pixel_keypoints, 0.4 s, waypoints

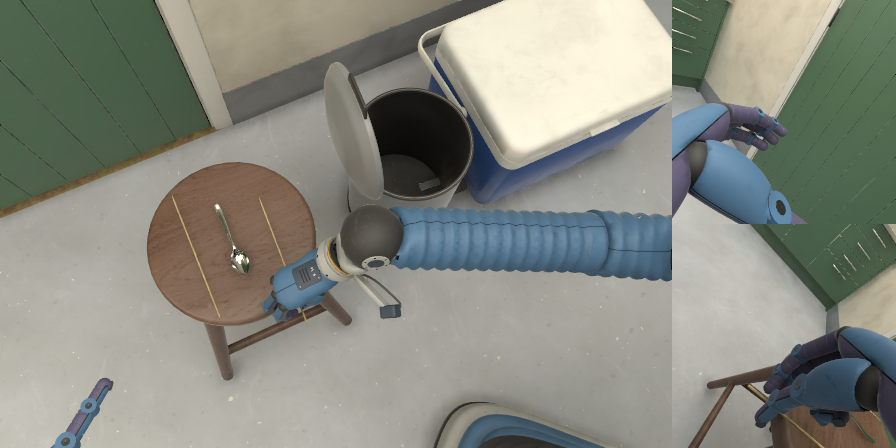R -58 131 941, -9 33 94, -93 32 -20, 14, tips 15 27 144, 23 56 142, 6 56 142, -9 31 69. L -327 186 636, -6 -83 56, 100 -5 4, 116, tips 15 27 139, 23 -111 142, 6 -111 142, -11 -111 137. Camera 1395, 0 -30 -95

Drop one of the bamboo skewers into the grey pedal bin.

R466595503472614502455624503t500504500i500496500m500497500r500500500 L179893501
